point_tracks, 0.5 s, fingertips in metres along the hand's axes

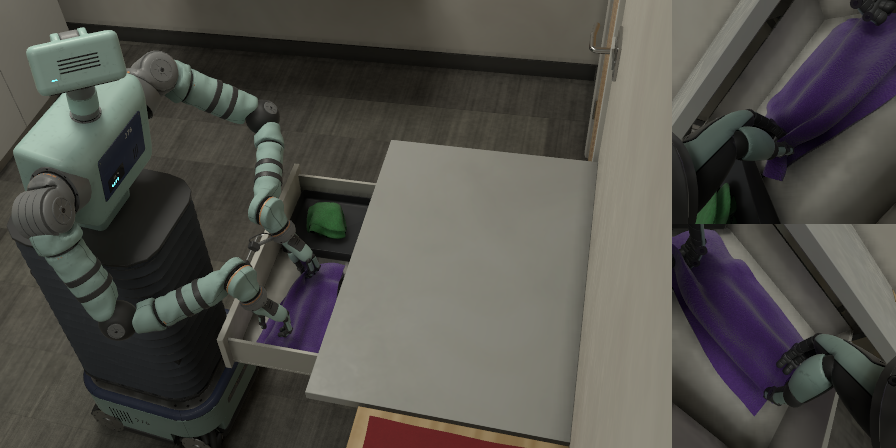R -151 249 2018, -14 63 76, 96 28 -5, 30, tips 13 18 105, 18 61 105, 4 61 106. L -89 120 2158, -2 65 76, -92 -30 24, 2, tips 14 -45 103, 18 -60 105, 4 -59 104. Base. Camera 2320, -10 -68 -73
0: (276.6, 298.6, 1.927)
1: (262.1, 324.0, 2.019)
2: (282.0, 329.9, 2.017)
3 thumb: (0.013, 0.018, 0.105)
4 index: (0.018, 0.061, 0.105)
5 middle: (0.004, 0.061, 0.106)
10: (299.6, 240.2, 2.067)
11: (296.4, 268.6, 2.161)
12: (304.3, 271.3, 2.155)
13 thumb: (0.014, -0.045, 0.103)
14 index: (0.018, -0.060, 0.105)
15 middle: (0.004, -0.059, 0.104)
base: (0.000, 0.000, 0.000)

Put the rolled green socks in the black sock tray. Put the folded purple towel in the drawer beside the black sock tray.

0: (276.7, 298.8, 1.927)
1: (262.1, 324.1, 2.019)
2: (282.1, 330.1, 2.017)
5 middle: (0.004, 0.061, 0.105)
10: (299.5, 241.3, 2.069)
11: (294.9, 268.9, 2.164)
12: (302.0, 271.6, 2.160)
13 thumb: (0.017, -0.072, 0.087)
14 index: (0.017, -0.039, 0.098)
15 middle: (0.004, -0.052, 0.102)
